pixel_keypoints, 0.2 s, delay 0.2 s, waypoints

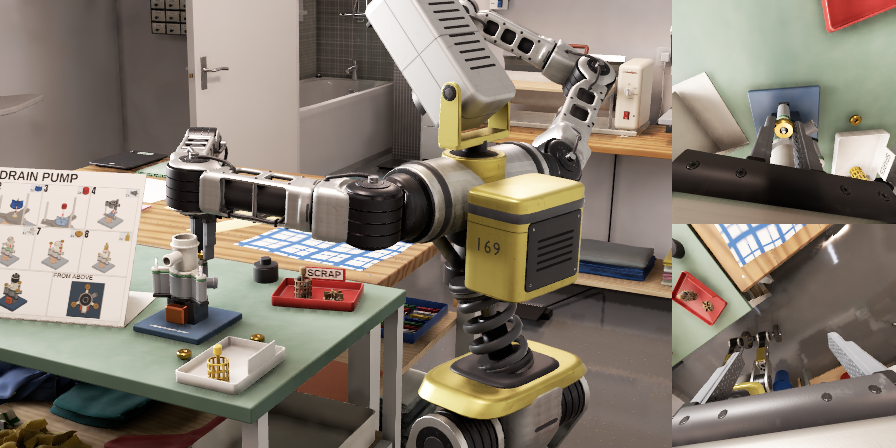R 256 -228 2060, 0 96 27, 74 -18 65, 110. L -254 53 1895, -3 97 24, 71 19 -68, 23. Base. Camera 704, 0 -96 -27

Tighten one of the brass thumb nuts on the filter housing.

R623249500 L366447500365541502367537497 B500500500
